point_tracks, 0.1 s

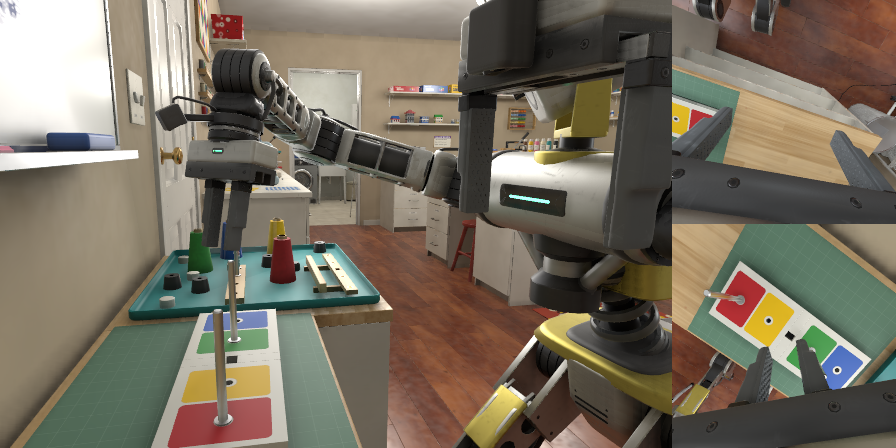R -144 19 531, -12 99 -1, -86 -10 51, 28. L 122 -10 259, 0 98 18, 31 17 -94, 110. Base. Camera 304, 0 -98 -18
0: (232.4, 143.6, 0.532)
1: (234.7, 240.4, 0.519)
2: (207.1, 236.0, 0.543)
10: (552.6, -5.7, 0.238)
11: (638.1, 224.3, 0.198)
12: (469.8, 194.5, 0.320)
base: (0.000, 0.000, 0.000)

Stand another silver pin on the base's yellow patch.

0: (232.4, 143.5, 0.581)
1: (235.7, 232.1, 0.570)
2: (210.7, 228.4, 0.594)
10: (552.4, -5.3, 0.238)
11: (637.9, 224.4, 0.198)
12: (469.7, 194.8, 0.320)
